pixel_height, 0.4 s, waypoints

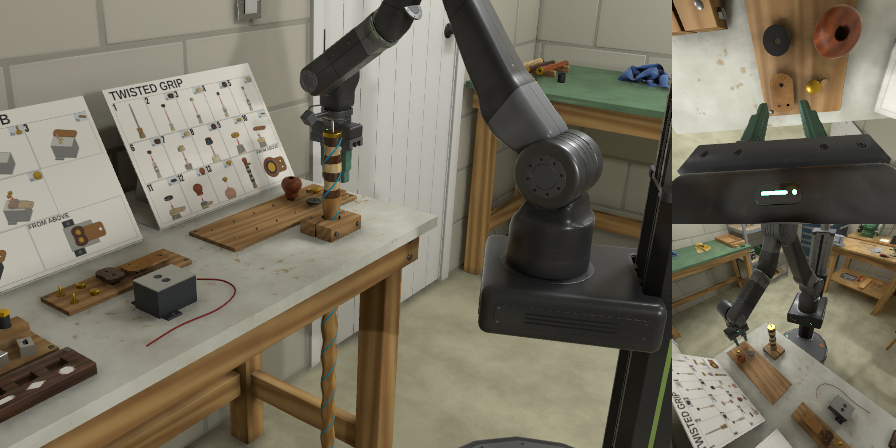R 9 539 1628, 0 100 0, -78 0 62, 42. Base. Camera 600, 1 37 93, 100 -2 0

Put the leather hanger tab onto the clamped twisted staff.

R334188026500500500500 B500500500
